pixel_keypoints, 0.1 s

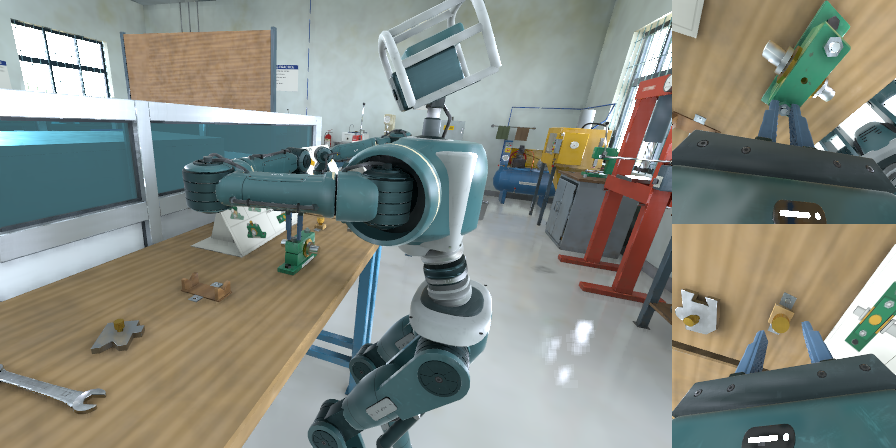R -63 -58 1246, -7 95 31, -95 3 -31, 49. L -117 31 892, -7 95 30, 100 6 4, 16. Base. Camera 412, 6 -95 -31

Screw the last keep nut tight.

R485431500 L459453500461516496454515502
